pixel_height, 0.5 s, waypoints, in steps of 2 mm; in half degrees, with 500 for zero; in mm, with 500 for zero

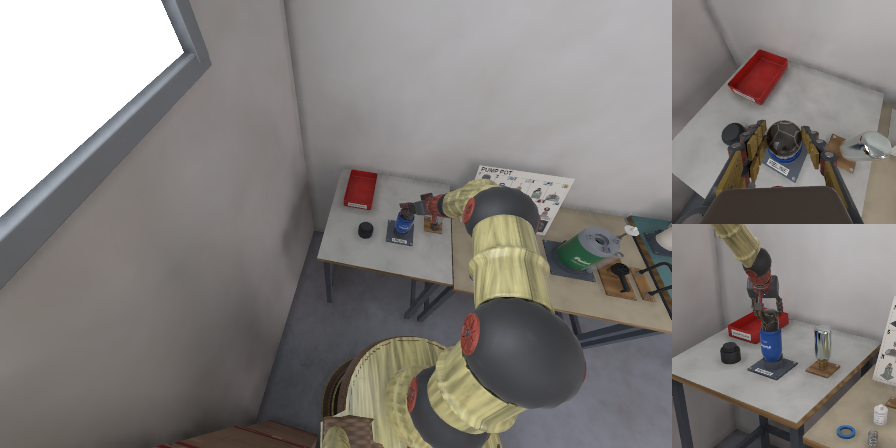R 319 902 685, -19 79 59, 95 0 30, 55. Camera 1903, 0 83 55, 100 0 0

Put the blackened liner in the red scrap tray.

R415190551500500500487
